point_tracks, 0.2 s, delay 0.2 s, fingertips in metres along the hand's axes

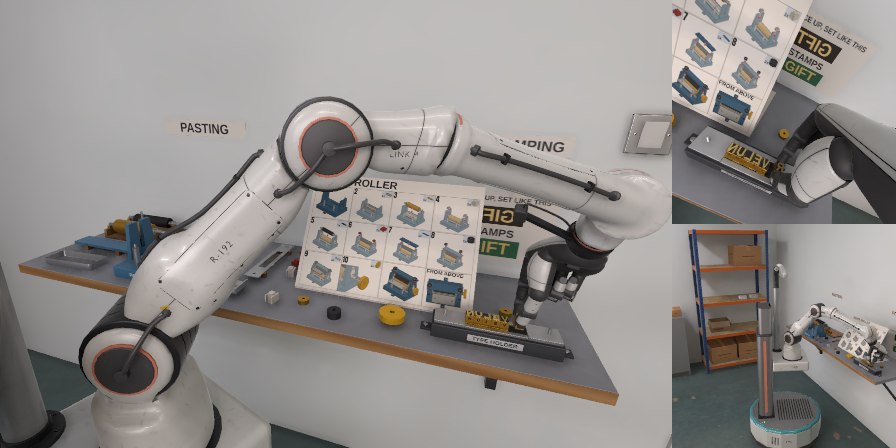R 357 173 695, -23 93 30, 34 -22 92, 3, tips 22 49 176, 23 84 177, 10 64 89, -15 60 80, -31 59 72. Base. Camera 452, 2 -95 -33
0: (545.8, 256.9, 0.659)
1: (521.5, 315.8, 0.684)
2: (519.9, 310.3, 0.706)
3 thumb: (0.022, 0.049, 0.176)
4 index: (0.023, 0.084, 0.177)
5 middle: (0.010, 0.064, 0.089)
6 ring: (-0.015, 0.060, 0.080)
7 little: (-0.031, 0.059, 0.072)
base: (0.000, 0.000, 0.000)

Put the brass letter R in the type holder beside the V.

0: (544.6, 256.2, 0.660)
1: (520.2, 314.5, 0.687)
2: (518.9, 309.9, 0.706)
3 thumb: (0.023, 0.062, 0.172)
4 index: (0.024, 0.072, 0.173)
5 middle: (0.010, 0.063, 0.090)
6 ring: (-0.015, 0.060, 0.079)
7 little: (-0.030, 0.059, 0.073)
